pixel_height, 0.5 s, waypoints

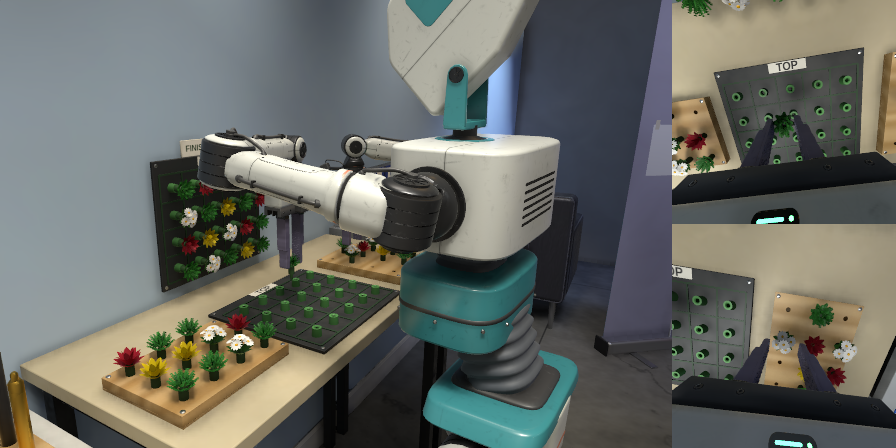R 47 392 1341, 0 100 0, 52 0 85, 53. L -104 375 1097, 0 100 -1, 53 1 85, 37. Base. Camera 489, 0 25 97, 100 0 0

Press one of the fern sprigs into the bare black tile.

R351237097500500500500 L316253105501500499497
